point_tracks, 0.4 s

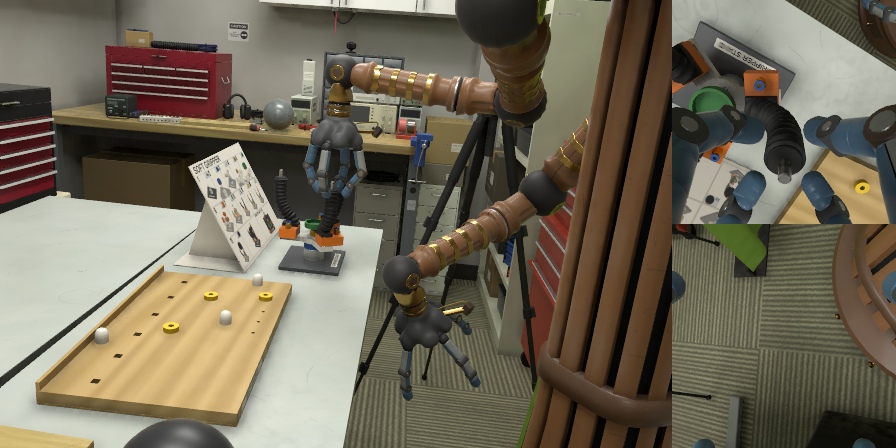R 240 322 1426, 36 76 53, -70 60 -38, 195, tips 0 -110 179, 109 0 179, 0 109 179, -109 0 179. L -8 -89 1509, -8 95 29, 92 18 -35, 51, tips 0 35 179, 35 0 179, 0 -36 179, -35 0 179. Base. Camera 1311, 7 -96 -28
0: (422.3, 325.4, 1.362)
1: (464.9, 329.0, 1.468)
2: (407.0, 392.0, 1.385)
3: (0.000, -0.110, 0.179)
4: (0.109, 0.000, 0.179)
5: (0.000, 0.109, 0.179)
6: (-0.109, 0.000, 0.179)
10: (335.5, 139.5, 1.474)
11: (344.8, 189.6, 1.496)
12: (318.7, 185.0, 1.521)
13: (0.000, 0.035, 0.179)
14: (0.035, 0.000, 0.179)
15: (0.000, -0.036, 0.179)
16: (-0.035, 0.000, 0.179)
base: (0.000, 0.000, 0.000)

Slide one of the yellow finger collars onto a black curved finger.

0: (422.2, 325.4, 1.362)
1: (464.9, 328.9, 1.467)
2: (407.1, 392.0, 1.385)
10: (336.5, 124.4, 1.464)
11: (345.9, 175.0, 1.486)
12: (319.5, 170.7, 1.511)
14: (0.036, 0.000, 0.179)
15: (0.000, -0.035, 0.179)
16: (-0.036, 0.000, 0.179)
